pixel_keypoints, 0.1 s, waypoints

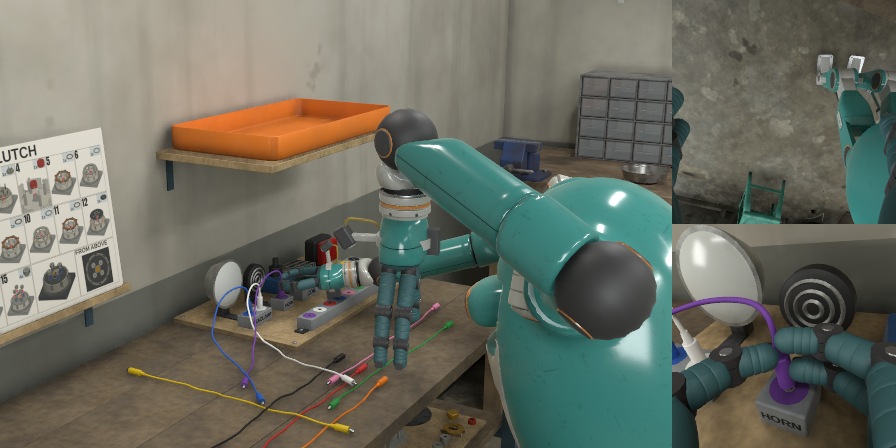R -125 131 2111, -98 12 13, 11 -19 98, 1, tips 0 -12 131, 12 3 130, -12 10 133. L 80 130 1146, 0 96 26, 25 -26 93, 126, tips 0 75 145, 12 -74 147, -12 -74 147. Base. Camera 752, 0 -96 -26

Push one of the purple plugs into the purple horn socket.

R497588502443600504445597501t500522483i500484489m500480487 L566517501574627501553693501 B500500500
